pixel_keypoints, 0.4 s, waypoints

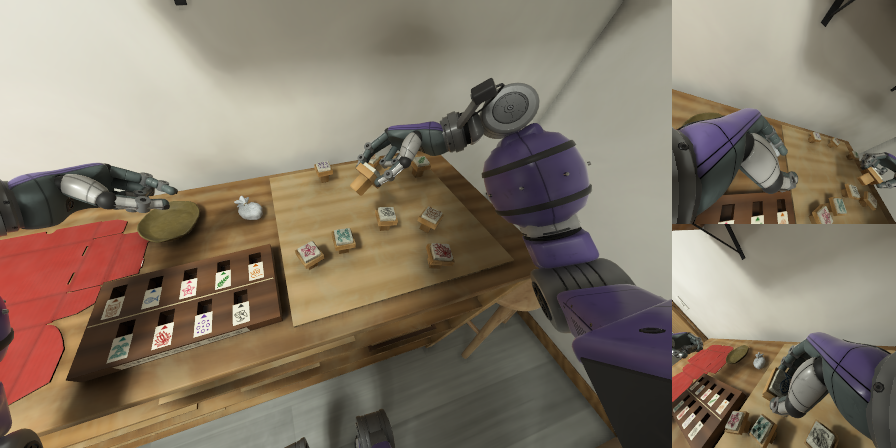R 69 -98 429, -67 72 16, -51 -61 61, 37, tips 15 21 124, 24 72 125, 6 73 125, -10 42 56. L -265 -43 344, 88 16 45, 30 56 -78, 17, tips 16 -23 124, 16 -66 124, 6 -44 73, -10 -40 65. Base. Head -16 50. Camera 1229, 0 -64 -77

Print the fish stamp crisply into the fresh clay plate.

R549377460492428385485414391t502520495i499491498m500489497r500499500 L281458562371450465378437488t500502500i500493501m500500501r500500500 B500500500
